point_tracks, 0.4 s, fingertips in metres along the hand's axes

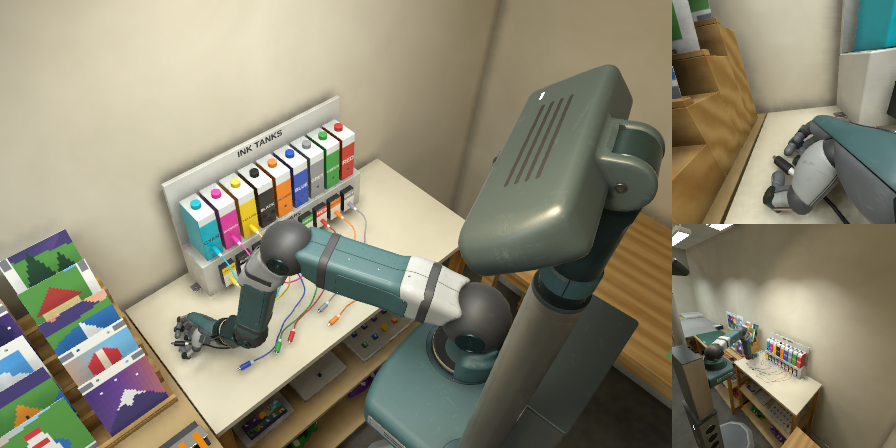R -391 300 1349, -69 67 26, -42 -67 61, 16, tips 18 25 106, 18 68 107, 6 43 74. Base. Camera 1197, 1 -68 -74
0: (207.4, 314.1, 1.317)
1: (178.6, 350.5, 1.338)
2: (175.0, 338.7, 1.360)
3 thumb: (0.018, 0.025, 0.106)
4 index: (0.018, 0.068, 0.107)
5 middle: (0.006, 0.043, 0.074)
base: (0.000, 0.000, 0.000)

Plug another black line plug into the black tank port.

0: (207.2, 315.4, 1.319)
1: (178.1, 350.7, 1.341)
2: (175.2, 341.1, 1.359)
3 thumb: (0.018, 0.030, 0.106)
4 index: (0.018, 0.064, 0.107)
5 middle: (0.006, 0.044, 0.075)
base: (0.000, 0.000, -0.001)
